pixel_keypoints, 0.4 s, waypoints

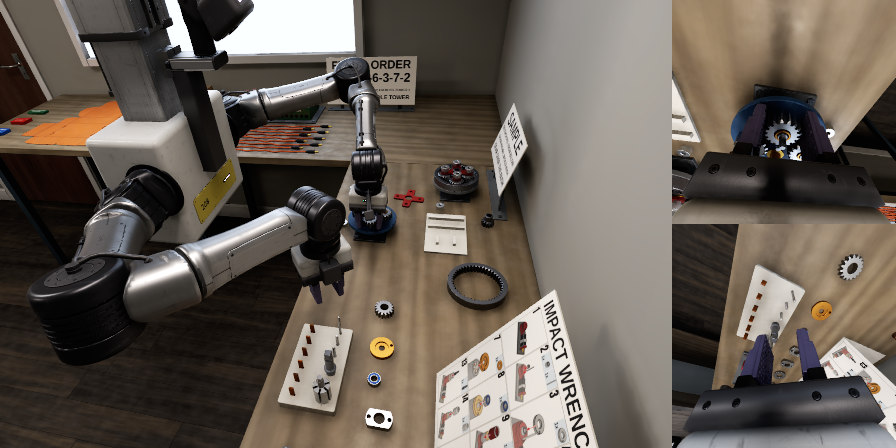R -18 120 747, 9 79 61, 91 -30 27, 32. L 91 -7 1092, 9 79 61, -97 -7 23, 43. Base. Camera 727, -8 -79 -61

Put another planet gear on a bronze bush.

R481521500 L531441503523495502542498504 B500500500
